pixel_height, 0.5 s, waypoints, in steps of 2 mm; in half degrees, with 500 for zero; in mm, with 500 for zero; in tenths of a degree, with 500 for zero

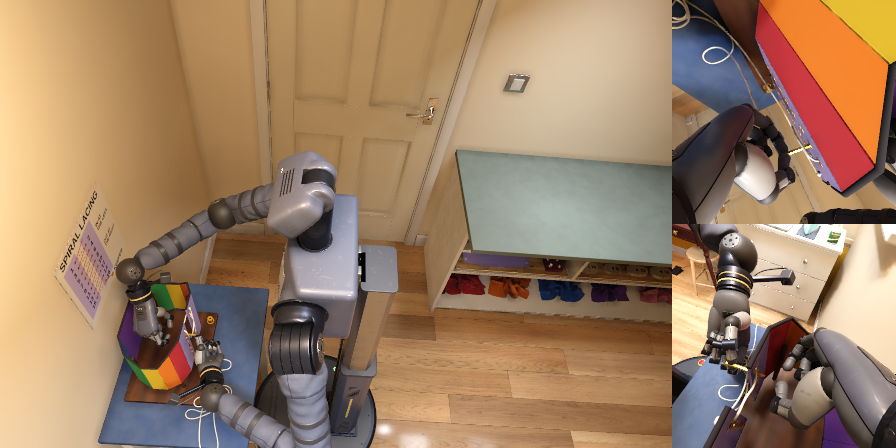R -378 1343 621, 41 91 9, -3 11 -99, 6, tips 18 32 106, 18 62 108, 6 44 74, -10 40 66, -22 39 59. L -304 1357 629, -31 -29 91, 6 -96 -28, 0, tips 17 -38 106, 19 -52 108, 6 -44 67, -10 -41 60, -21 -40 54. Base. Camera 1600, 6 79 61, 100 -7 0

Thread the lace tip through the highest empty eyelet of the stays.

R180334120500500500499t500502500i500498500m500500499r500500499l500500499 L190331122500500500500t500498499i501504497m500500500r500501500l500501501 B500500500
